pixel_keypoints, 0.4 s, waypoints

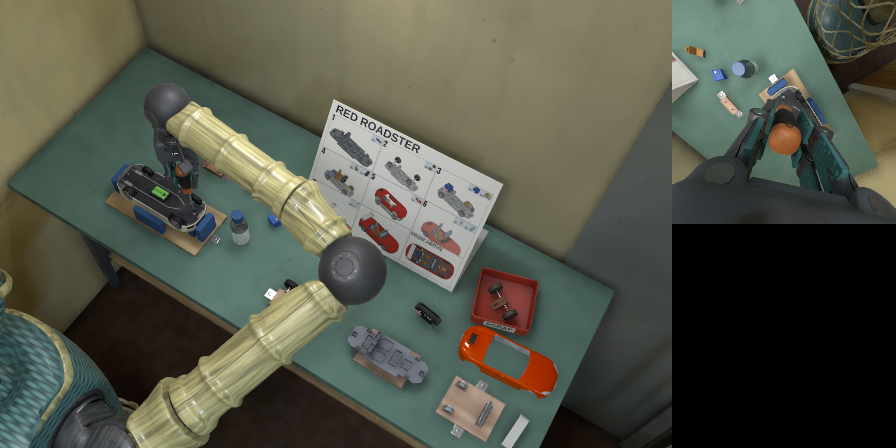R -327 -105 1618, -4 51 86, -99 7 -9, 28. Camera 2355, 1 -50 -87

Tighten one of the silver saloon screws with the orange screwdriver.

R340378502356432499340423505
